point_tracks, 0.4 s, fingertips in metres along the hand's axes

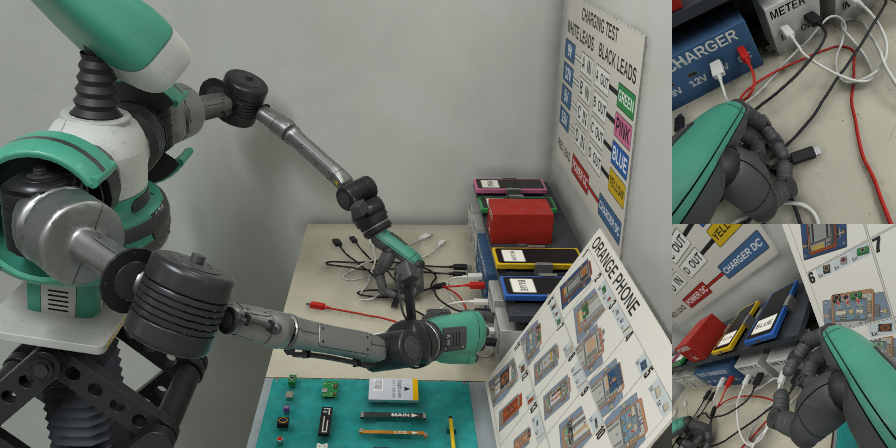R 183 138 1283, 4 -8 100, 100 3 -3, 6, tips 17 31 106, 18 62 108, 6 43 74, -10 40 66, -21 39 60. L 117 148 1582, -12 99 4, -98 -13 13, 0, tips 17 -37 107, 19 -52 108, 7 -44 65, -10 -41 58, -21 -40 53. Base. Camera 714, -2 -93 -36
0: (463.7, 329.4, 1.164)
1: (445.9, 312.7, 1.284)
2: (463.2, 313.3, 1.283)
3 thumb: (0.017, 0.031, 0.106)
4 index: (0.018, 0.062, 0.108)
5 middle: (0.006, 0.043, 0.074)
6 ring: (-0.010, 0.040, 0.066)
7 little: (-0.021, 0.039, 0.060)
10: (404.9, 238.3, 1.576)
11: (391.7, 300.5, 1.583)
12: (402.2, 301.9, 1.580)
13 thumb: (0.017, -0.037, 0.107)
14 index: (0.019, -0.052, 0.108)
15 middle: (0.007, -0.044, 0.065)
16 ring: (-0.010, -0.041, 0.058)
17 little: (-0.021, -0.040, 0.053)
base: (0.000, 0.000, 0.000)

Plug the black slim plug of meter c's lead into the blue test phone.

0: (463.8, 329.4, 1.164)
1: (445.9, 312.7, 1.284)
2: (463.3, 313.3, 1.283)
5 middle: (0.006, 0.043, 0.075)
10: (402.0, 231.5, 1.572)
11: (388.7, 293.9, 1.578)
12: (399.2, 295.3, 1.576)
13 thumb: (0.020, -0.058, 0.093)
14 index: (0.023, -0.033, 0.093)
15 middle: (0.007, -0.045, 0.063)
16 ring: (-0.011, -0.041, 0.057)
17 little: (-0.021, -0.041, 0.052)
base: (0.000, 0.000, 0.001)
